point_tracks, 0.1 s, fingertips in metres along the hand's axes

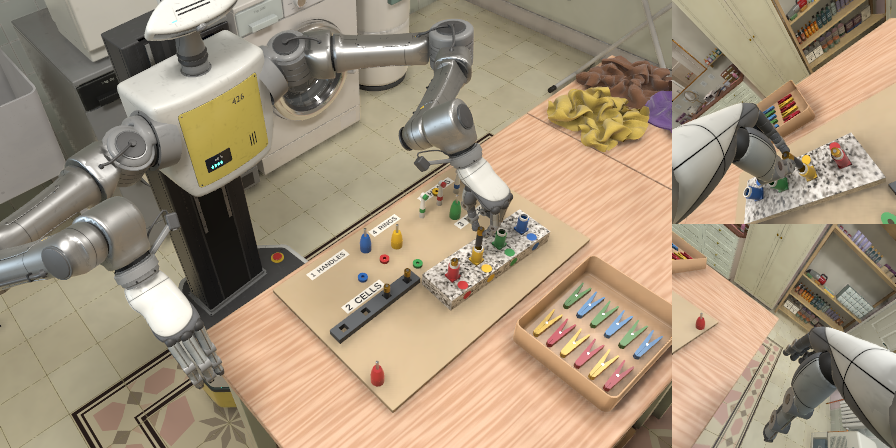R -228 194 968, 6 68 73, 64 53 -55, 104, tips 9 -10 133, 25 112 135, 7 113 135, -11 113 131. L 295 9 1232, 8 69 72, -70 -48 53, 1, tips 17 -38 134, 17 -64 135, 7 -49 68, -11 -47 61. Base. Camera 1076, -6 -68 -73
0: (172.6, 300.9, 0.880)
1: (172.8, 320.7, 1.002)
2: (212.7, 370.7, 0.934)
3 thumb: (0.009, -0.010, 0.133)
4 index: (0.025, 0.112, 0.135)
5 middle: (0.007, 0.113, 0.135)
6 ring: (-0.011, 0.113, 0.131)
10: (486.3, 184.0, 1.145)
11: (476.0, 224.9, 1.238)
12: (484.7, 230.0, 1.226)
13 thumb: (0.017, -0.038, 0.134)
14 index: (0.017, -0.064, 0.135)
15 middle: (0.007, -0.049, 0.068)
16 ring: (-0.011, -0.047, 0.061)
base: (0.000, 0.000, 0.000)

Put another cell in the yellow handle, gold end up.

0: (172.5, 301.2, 0.880)
1: (172.7, 320.9, 1.001)
2: (212.6, 371.0, 0.934)
10: (486.9, 185.9, 1.151)
11: (477.1, 226.7, 1.243)
12: (485.3, 231.4, 1.232)
13 thumb: (0.017, -0.049, 0.131)
14 index: (0.019, -0.054, 0.132)
15 middle: (0.007, -0.048, 0.068)
